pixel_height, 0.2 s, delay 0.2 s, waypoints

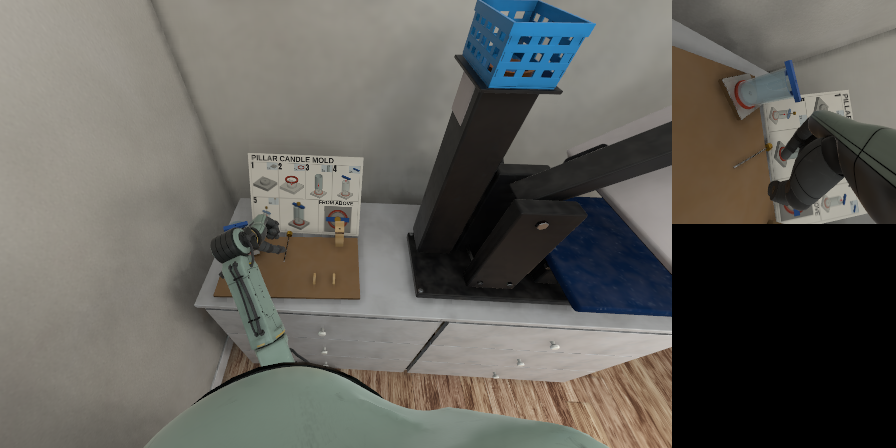R -191 690 529, 53 81 26, -45 0 89, 24, tips 19 26 149, 20 86 150, 8 52 89, -14 48 80. Base. Camera 814, 0 75 66, 100 0 0

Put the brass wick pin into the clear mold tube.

R277236132500483501500t500500500i500499500m500500500r500500500 B500500500
